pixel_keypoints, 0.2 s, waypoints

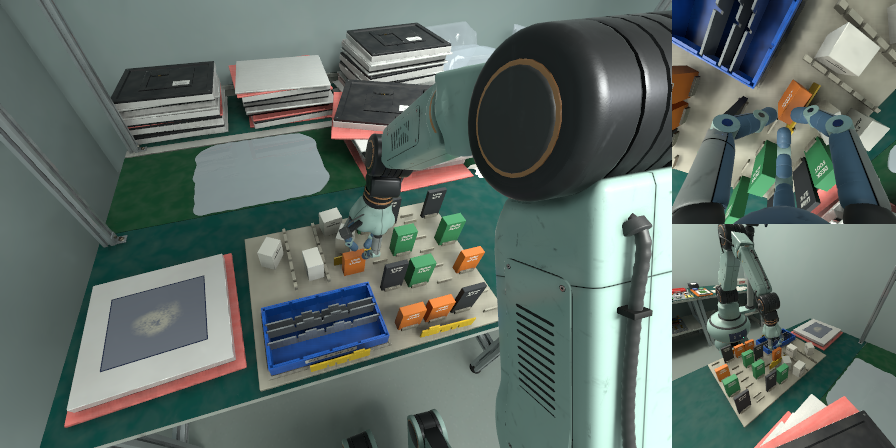R 63 56 709, -13 70 71, -31 -70 64, 20, tips 0 -18 146, 15 9 146, -15 9 147. Base. Camera 1437, 0 -66 -75

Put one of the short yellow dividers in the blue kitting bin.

R545462546536529538529508542t500500500i500500500m500500500 B500500500
